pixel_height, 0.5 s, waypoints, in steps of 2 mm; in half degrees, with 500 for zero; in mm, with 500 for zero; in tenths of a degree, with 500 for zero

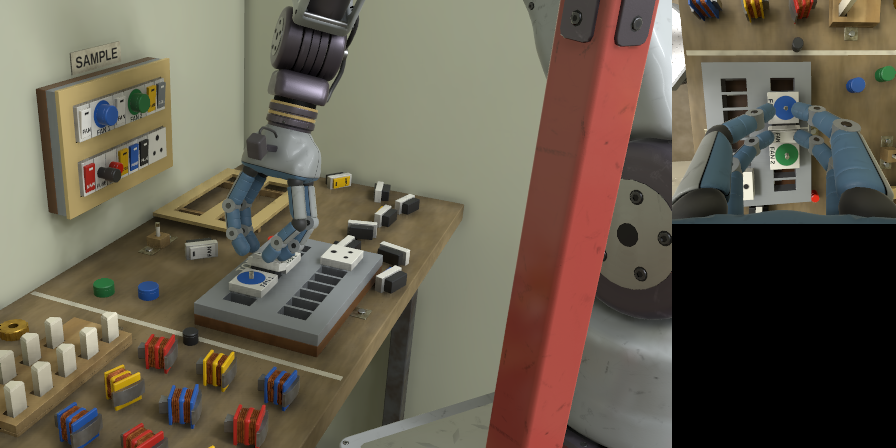R -69 407 851, -18 95 -27, -93 -7 37, 17, tips 18 -17 146, 18 16 147, -18 20 147, -18 -20 147. Base. Camera 1265, 2 40 92, 100 -5 0

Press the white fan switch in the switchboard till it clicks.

R260262417500500501501t500500500i500501500m500498500r500502500 B500500500
